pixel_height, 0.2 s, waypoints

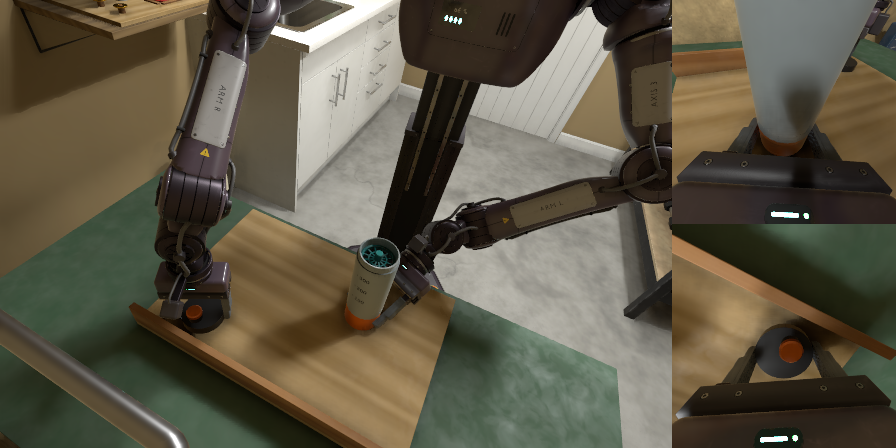R -184 619 369, 0 100 0, -100 0 -7, 76. L 123 609 392, -70 47 -53, -61 0 80, 67. Base. Camera 644, 7 70 71, 99 -10 0

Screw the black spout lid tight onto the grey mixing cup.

R202310026499500500490 L365306035500500500490 B500500500
